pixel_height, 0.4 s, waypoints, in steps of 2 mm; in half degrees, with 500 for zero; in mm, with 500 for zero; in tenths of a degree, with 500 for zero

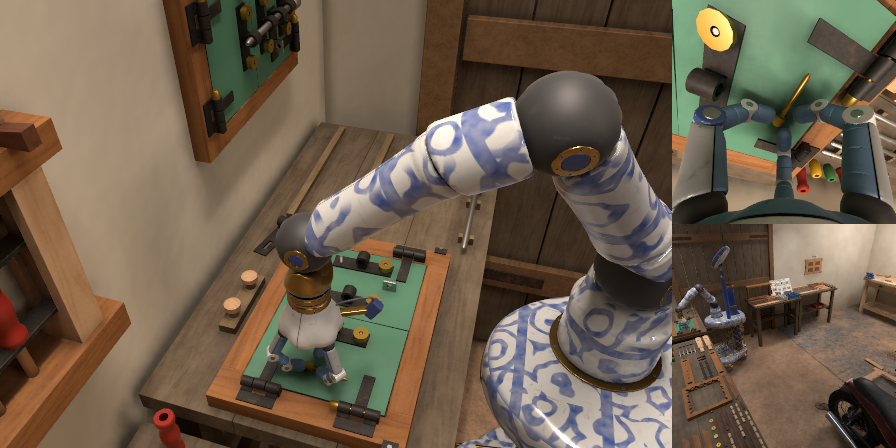R -43 715 528, 0 100 0, -37 0 -93, 23, tips 0 -19 133, 17 10 133, -17 10 133. Base. Camera 1557, -1 64 77, 100 1 0

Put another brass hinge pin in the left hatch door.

R315371415500500500499t500500500i500500500m500500500 B500500500
